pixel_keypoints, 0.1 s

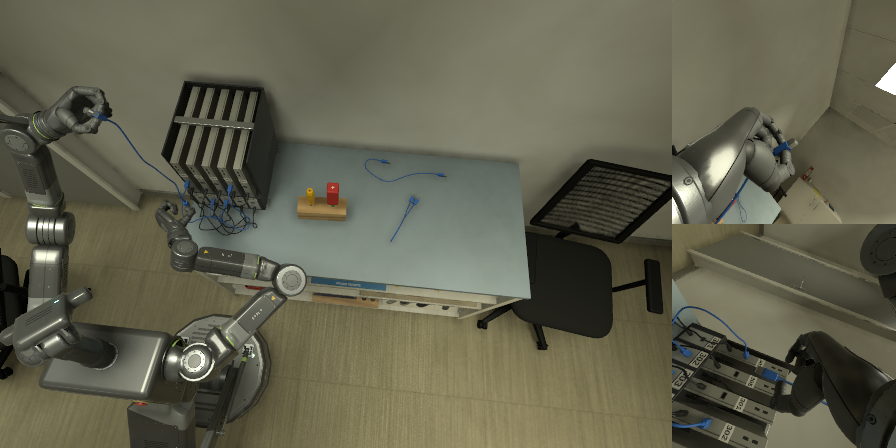R -493 -62 1149, 17 -72 67, -98 -18 5, 18, tips 17 24 106, 17 70 108, 6 44 74, -10 40 66, -21 39 59. L -477 -220 742, 90 39 -21, -40 92 3, 2, tips 18 -34 107, 19 -56 107, 6 -46 63, -10 -43 55, -22 -42 51. Base. Camera 1354, 1 -36 -93

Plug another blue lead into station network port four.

R327510501353470501339467501t500500500i500501500m500500500r500500500l500500500 L227312500268345500270334500t500495498i501505497m500500500r500501500l501501501 B500500500
